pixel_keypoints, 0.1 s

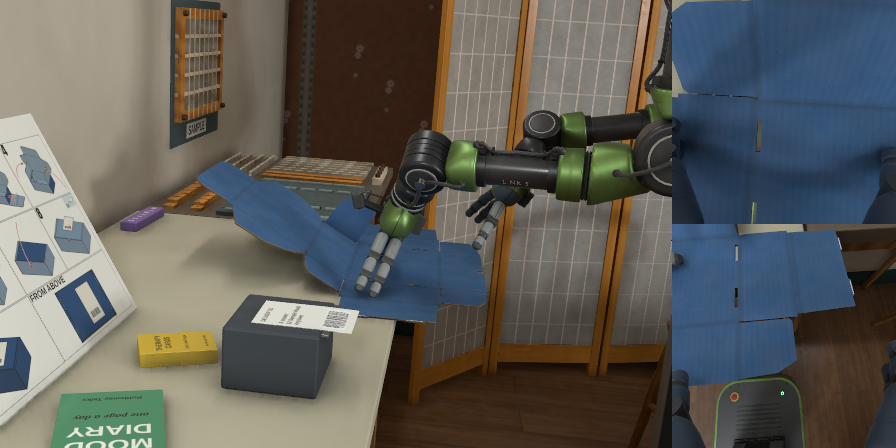R 262 20 1571, -57 77 30, 14 -27 95, 126, tips 0 -103 127, 12 102 129, -12 102 129. L 57 90 1351, -40 88 24, 14 -20 97, 126, tips 0 104 126, 12 -103 129, -12 -102 129. Base. Camera 1209, 6 -97 -24

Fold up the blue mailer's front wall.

R687481504648565502645534503t500499499i500501499m500501499 L564494501538573501529609501t500494505i500500500m500506504 B500500500
